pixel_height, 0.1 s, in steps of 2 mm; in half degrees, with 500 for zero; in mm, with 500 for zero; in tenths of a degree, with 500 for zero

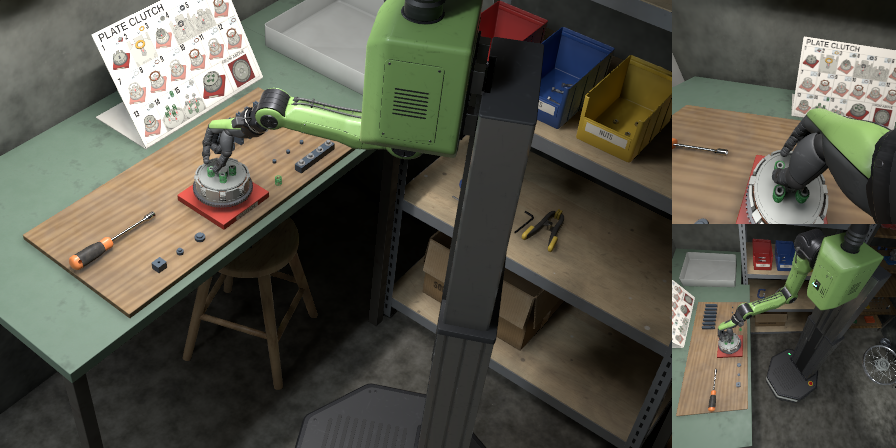R -228 1342 1604, -33 90 -27, -62 0 78, 11, tips 14 28 124, 15 65 126, 6 44 74, -10 40 66. Base. Camera 2317, 3 69 73, 100 -4 0

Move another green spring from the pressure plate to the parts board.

R211164484499502502499t500500500i500500500m500500500r500500500 B500500500
